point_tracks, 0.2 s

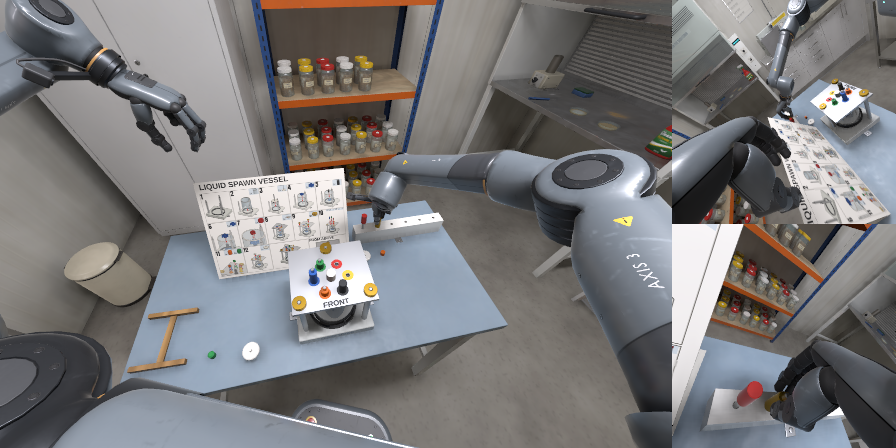R 140 -23 781, 0 67 74, 32 -70 64, 13, tips 17 30 124, 25 59 125, 6 61 125, -13 41 66. L -330 -170 501, 0 67 74, -99 13 -11, 40, tips 16 -18 123, 26 -75 125, 6 -75 125, -13 -40 67. Base. Head 10 48. Camera 670, 0 -67 -74
0: (382.6, 187.5, 0.692)
1: (376.1, 219.4, 0.770)
2: (378.2, 212.6, 0.791)
3: (0.017, 0.030, 0.124)
4: (0.025, 0.059, 0.125)
5: (0.006, 0.061, 0.125)
6: (-0.013, 0.041, 0.066)
10: (145.7, 79.5, 0.411)
11: (164.5, 144.1, 0.497)
12: (194.4, 141.6, 0.504)
13: (0.016, -0.018, 0.123)
14: (0.026, -0.075, 0.125)
15: (0.006, -0.075, 0.125)
16: (-0.013, -0.040, 0.067)
base: (0.000, 0.000, 0.000)
head: (0.179, 0.839)

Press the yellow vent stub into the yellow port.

0: (382.6, 187.5, 0.692)
1: (376.2, 219.0, 0.771)
2: (378.1, 212.9, 0.790)
3: (0.016, 0.031, 0.124)
4: (0.025, 0.054, 0.125)
5: (0.006, 0.060, 0.125)
10: (145.7, 79.3, 0.411)
11: (164.4, 144.1, 0.497)
12: (194.5, 141.6, 0.504)
13: (0.017, -0.018, 0.123)
